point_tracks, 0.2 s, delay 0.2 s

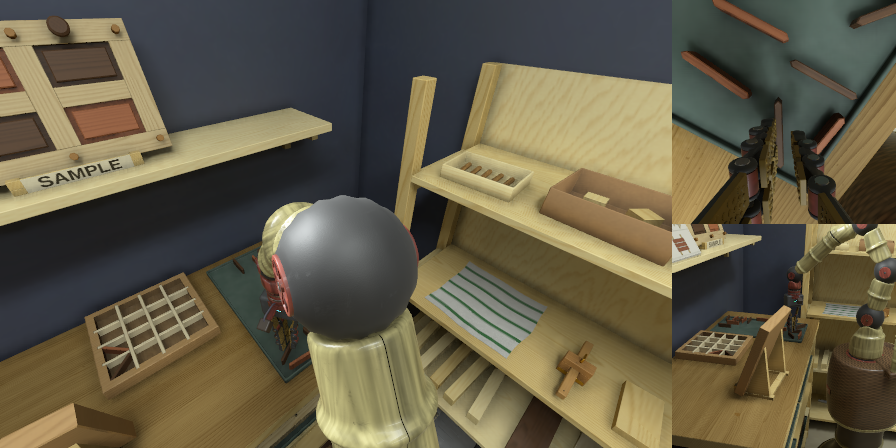R -122 301 794, 0 81 58, 96 16 -23, 13. Base. Camera 771, 0 -81 -59
0: (283.2, 309.2, 0.724)
1: (281.9, 337.9, 0.798)
2: (293.8, 341.0, 0.790)
base: (0.000, 0.000, 0.000)

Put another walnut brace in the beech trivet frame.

0: (282.0, 311.0, 0.726)
1: (279.6, 339.1, 0.800)
2: (293.9, 342.9, 0.791)
